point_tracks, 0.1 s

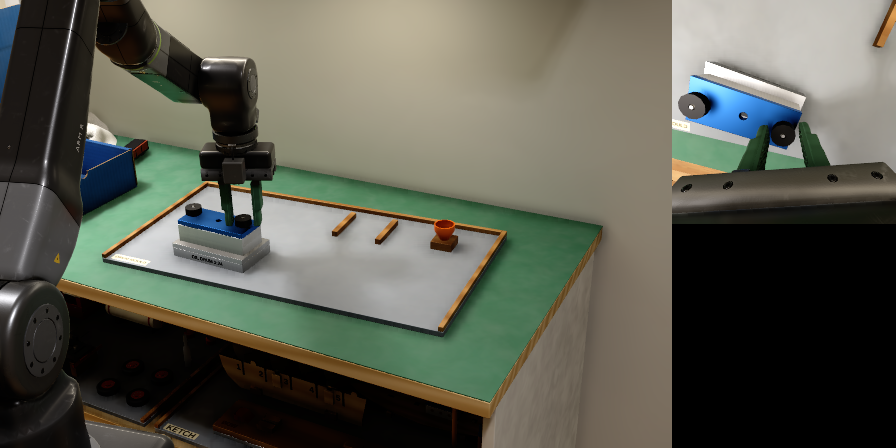R -148 -11 1458, 4 89 44, 100 0 -10, 34. Camera 720, -4 -89 -44
0: (235.9, 146.2, 1.405)
1: (225.8, 216.1, 1.461)
2: (259.3, 216.2, 1.455)

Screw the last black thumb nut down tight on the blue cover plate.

0: (235.3, 146.4, 1.404)
1: (226.1, 219.8, 1.448)
2: (258.2, 212.5, 1.467)
